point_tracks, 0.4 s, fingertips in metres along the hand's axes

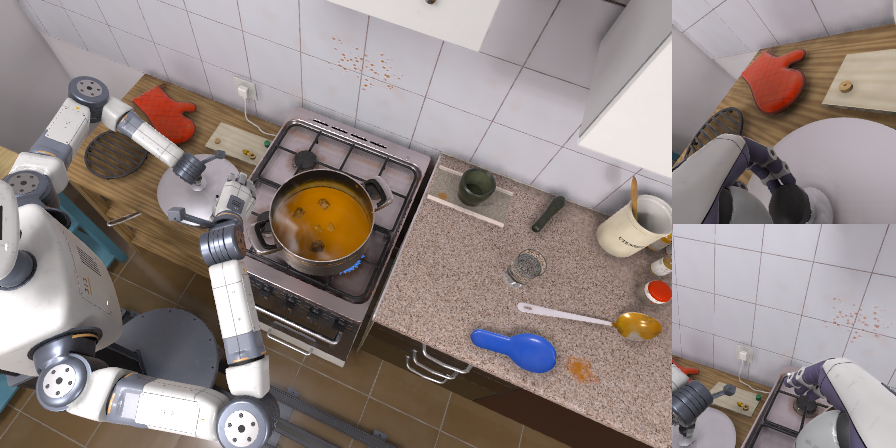R -265 -58 1015, -40 0 91, 40 -90 18, 96, tips 15 -12 123, 21 106 124, 4 106 125, -13 107 122, -28 104 102. L -474 -158 1448, -5 44 89, 55 76 -35, 35, tips 14 -21 124, 24 -71 125, 6 -71 125, -10 -41 63, -21 -39 57. Base. Camera 1326, 5 -45 -89
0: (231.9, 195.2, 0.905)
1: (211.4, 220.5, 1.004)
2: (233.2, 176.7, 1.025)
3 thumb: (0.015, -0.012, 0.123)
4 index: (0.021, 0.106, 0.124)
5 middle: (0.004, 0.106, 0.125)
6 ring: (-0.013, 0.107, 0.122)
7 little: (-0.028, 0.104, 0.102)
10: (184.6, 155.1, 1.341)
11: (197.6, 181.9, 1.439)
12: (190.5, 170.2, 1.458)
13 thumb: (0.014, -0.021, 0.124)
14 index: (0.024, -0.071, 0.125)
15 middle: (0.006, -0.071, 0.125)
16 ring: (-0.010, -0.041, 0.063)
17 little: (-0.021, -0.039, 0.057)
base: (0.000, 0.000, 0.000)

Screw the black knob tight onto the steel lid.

0: (231.9, 195.1, 0.905)
1: (211.4, 220.4, 1.004)
2: (233.3, 176.6, 1.025)
10: (184.9, 154.8, 1.341)
11: (193.1, 180.8, 1.440)
12: (195.6, 170.8, 1.458)
13 thumb: (0.018, -0.056, 0.112)
14 index: (0.022, -0.052, 0.120)
15 middle: (0.005, -0.053, 0.119)
16 ring: (-0.010, -0.041, 0.058)
17 little: (-0.021, -0.039, 0.055)
